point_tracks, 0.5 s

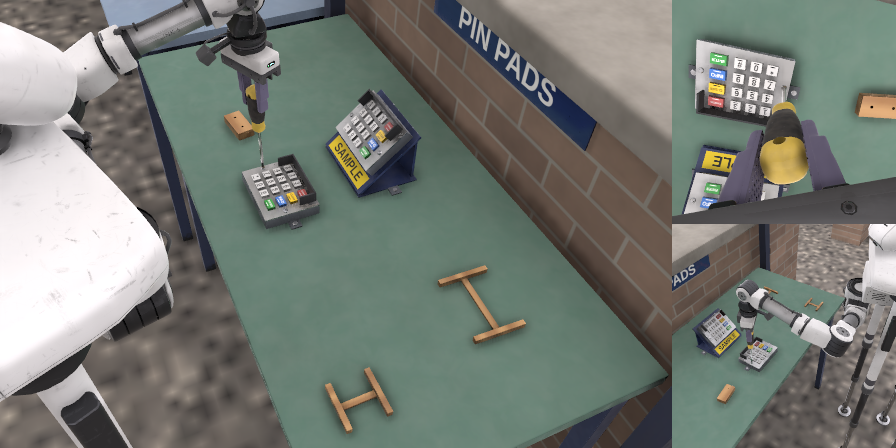R -156 -238 1188, 0 67 74, -75 -49 45, 31. Base. Camera 913, 1 -68 -73
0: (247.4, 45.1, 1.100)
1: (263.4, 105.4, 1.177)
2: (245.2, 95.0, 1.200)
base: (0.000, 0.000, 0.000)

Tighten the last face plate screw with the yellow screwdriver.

0: (247.5, 44.1, 1.098)
1: (262.4, 103.0, 1.179)
2: (246.1, 95.6, 1.195)
